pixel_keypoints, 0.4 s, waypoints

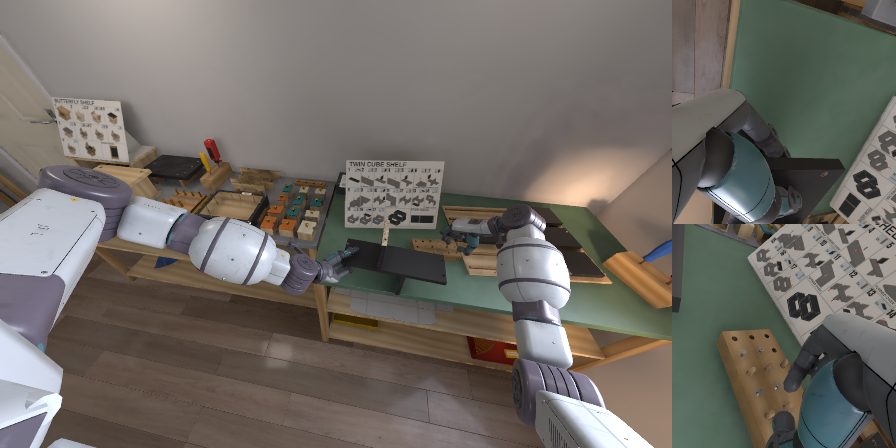R 458 88 879, -4 69 73, -65 -57 50, 13, tips 24 33 133, 26 79 136, 9 54 93. L 62 109 788, 79 -43 43, 0 -71 -71, 10, tips 22 -38 154, 30 -69 153, 6 -69 154. Base. Camera 754, 0 -71 -71

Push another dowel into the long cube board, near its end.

R628503506617536509612531502t500503500i501495499m500500500 L489571500517543504516547495t501485496i500507497m500506497 B500500500
